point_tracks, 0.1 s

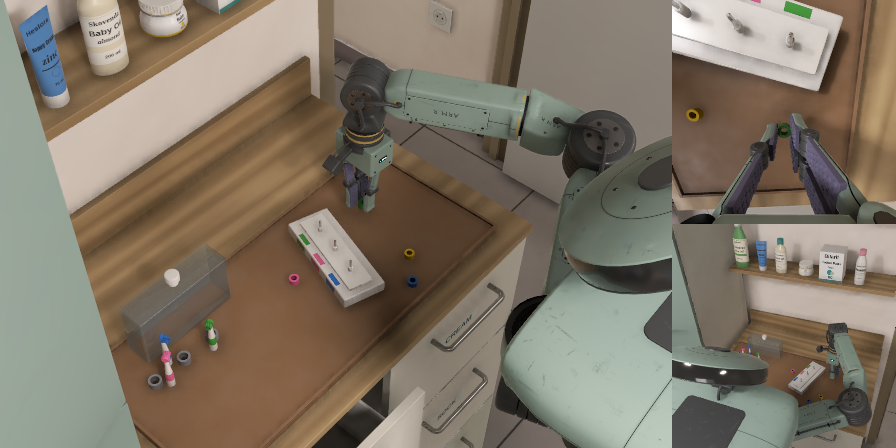R 47 -45 1678, 0 68 74, -70 -52 49, 15. Base. Camera 1260, 0 -67 -74
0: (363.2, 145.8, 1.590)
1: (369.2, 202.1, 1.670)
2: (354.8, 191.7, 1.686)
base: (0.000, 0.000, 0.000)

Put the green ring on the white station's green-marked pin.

0: (354.0, 133.6, 1.553)
1: (359.2, 191.3, 1.633)
2: (347.9, 181.8, 1.649)
